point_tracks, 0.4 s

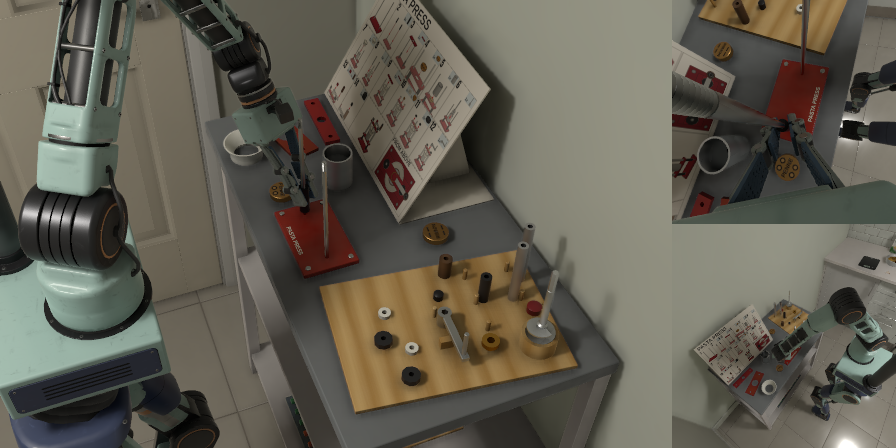R -59 -57 1506, 37 83 42, -64 56 -53, 16. Base. Camera 1089, -1 -71 -71
0: (274.1, 131.2, 1.456)
1: (308.4, 185.0, 1.516)
2: (294.8, 196.0, 1.497)
base: (0.000, 0.000, 0.000)

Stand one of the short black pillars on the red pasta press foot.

0: (274.8, 136.2, 1.463)
1: (310.5, 187.9, 1.526)
2: (292.8, 202.4, 1.501)
